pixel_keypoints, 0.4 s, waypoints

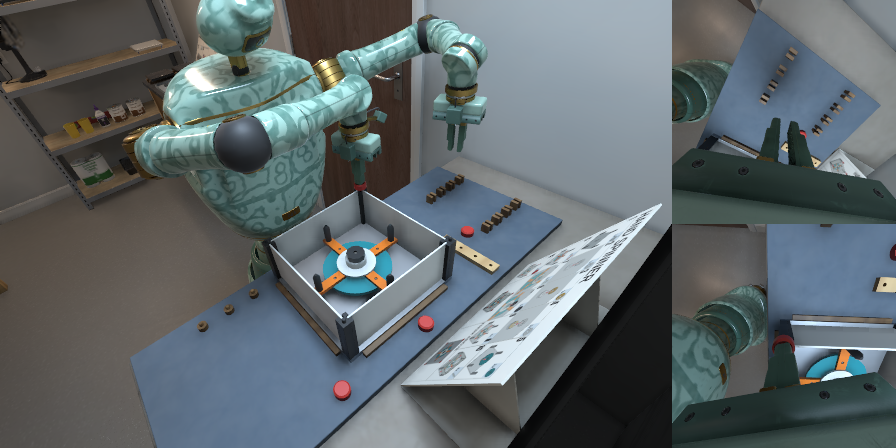R 60 -116 869, 13 75 64, 79 31 -53, 0. L 303 -199 867, 14 75 65, 84 26 -48, 12. Base. Camera 1452, -13 -75 -65

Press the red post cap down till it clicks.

R518373511518435512527439508 L622312500
